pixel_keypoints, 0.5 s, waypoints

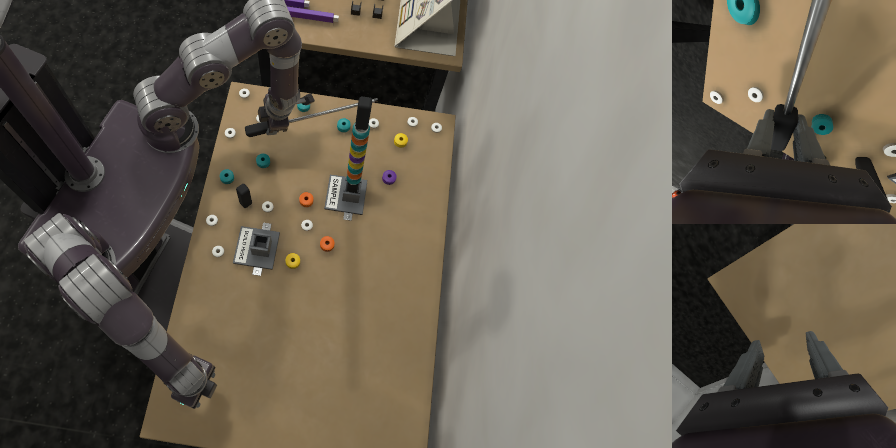R -303 368 1356, -4 38 92, 40 -84 36, 60. L -184 -279 1705, -25 19 95, 19 97 -14, 30. Base. Camera 1568, 4 -38 -93

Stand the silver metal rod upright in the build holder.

R356732500357767500373717500 L435384450444397459435380454 B500500500
